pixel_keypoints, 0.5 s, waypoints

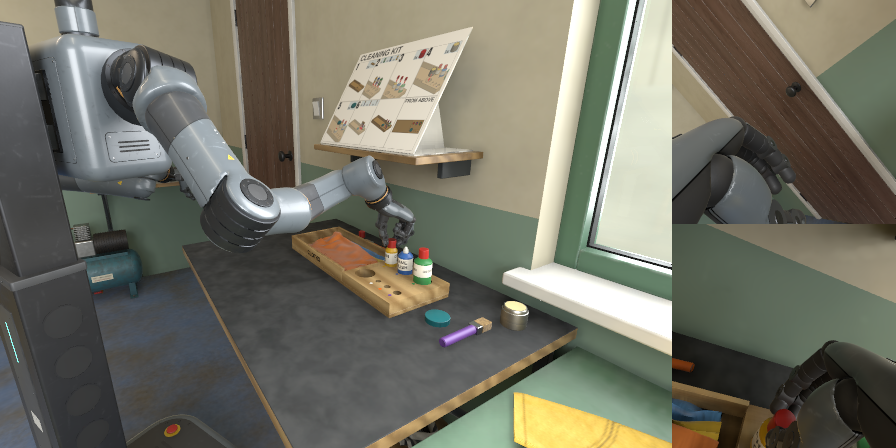R 145 41 936, -6 86 51, 96 -9 27, 12, tips 16 31 123, 25 59 125, 6 61 124, -14 43 56. L -490 -110 1255, 13 68 72, -20 73 -66, 25, tips 17 -26 123, 25 -67 124, 6 -67 124, -14 -67 121. Camera 417, -1 -96 -29

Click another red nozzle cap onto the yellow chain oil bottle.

R561463502551526504558524500t504531487i499483493m500484492r500499500 L344410500357457503361447497t500500500i501499500m500500500r500500500
